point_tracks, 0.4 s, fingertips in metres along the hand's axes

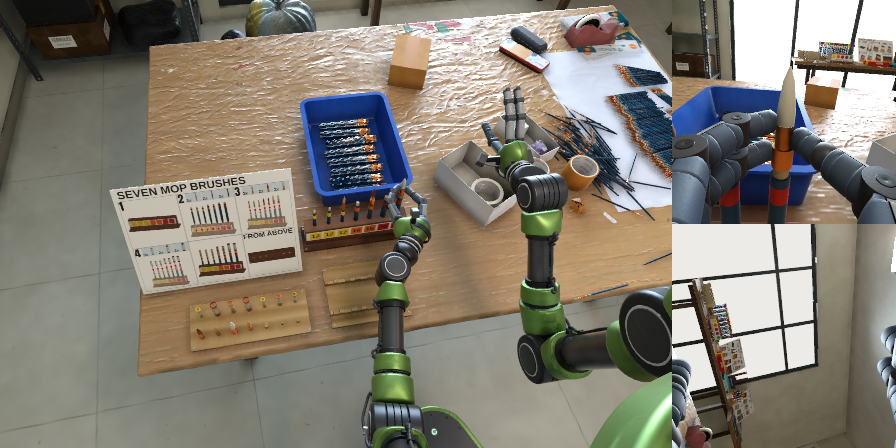R 369 -254 1050, -16 -95 27, 8 -28 -96, 126, tips 0 -75 146, 12 74 147, -12 74 147. L 171 -82 1186, -13 -84 53, 99 -8 11, 8, tips 0 13 145, 12 -12 146, -12 -13 146. Base. Camera 1912, 3 -52 -85
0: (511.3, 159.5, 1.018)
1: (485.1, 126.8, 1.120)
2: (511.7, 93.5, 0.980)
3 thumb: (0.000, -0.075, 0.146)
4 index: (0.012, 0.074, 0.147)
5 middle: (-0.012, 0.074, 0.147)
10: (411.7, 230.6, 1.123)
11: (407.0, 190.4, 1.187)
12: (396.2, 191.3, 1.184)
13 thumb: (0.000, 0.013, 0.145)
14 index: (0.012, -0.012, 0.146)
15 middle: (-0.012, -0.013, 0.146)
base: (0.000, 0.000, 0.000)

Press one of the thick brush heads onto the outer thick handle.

0: (511.2, 159.5, 1.018)
1: (485.1, 126.7, 1.120)
2: (511.6, 93.5, 0.980)
10: (411.4, 231.7, 1.126)
11: (405.1, 191.8, 1.190)
12: (397.5, 192.4, 1.188)
13 thumb: (0.000, -0.004, 0.137)
14 index: (0.012, 0.003, 0.140)
15 middle: (-0.012, 0.003, 0.139)
